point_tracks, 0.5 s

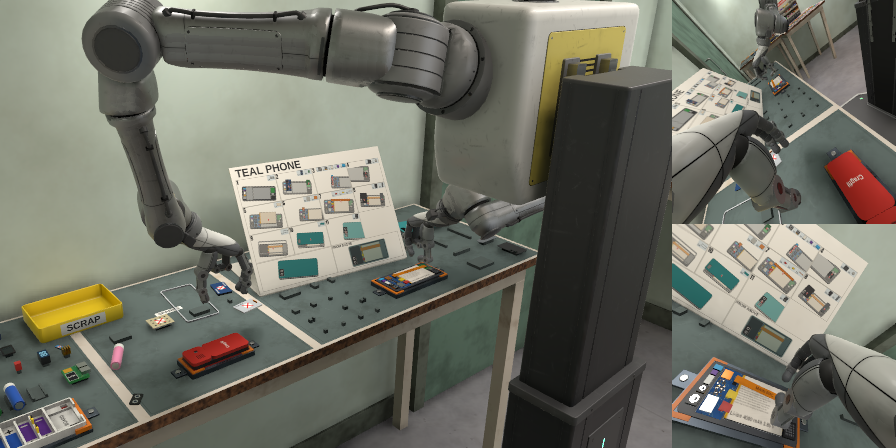R 194 81 1557, -12 92 38, -49 -39 78, 8, tips 17 33 122, 18 68 124, 7 47 80, -11 44 71. L -222 134 1277, -2 93 37, -77 22 -59, 63, tips 12 -11 134, 25 -91 135, 6 -90 135, -11 -43 72. Base. Camera 697, 2 -93 -37
0: (423.8, 210.7, 1.512)
1: (418.6, 259.1, 1.546)
2: (411.7, 254.1, 1.568)
3: (0.017, 0.033, 0.122)
4: (0.018, 0.068, 0.124)
5: (0.007, 0.047, 0.080)
6: (-0.011, 0.044, 0.071)
10: (220.0, 234.5, 1.232)
11: (204.2, 296.5, 1.252)
12: (241.1, 284.6, 1.301)
13: (0.012, -0.011, 0.134)
14: (0.025, -0.091, 0.135)
15: (0.006, -0.090, 0.135)
16: (-0.011, -0.043, 0.072)
base: (0.000, 0.000, 0.000)

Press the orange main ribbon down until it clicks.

0: (417.6, 224.5, 1.516)
1: (412.4, 272.4, 1.551)
2: (405.7, 267.2, 1.573)
3: (0.016, 0.033, 0.122)
10: (219.8, 234.6, 1.233)
11: (204.0, 296.6, 1.252)
12: (241.0, 284.7, 1.301)
15: (0.006, -0.091, 0.135)
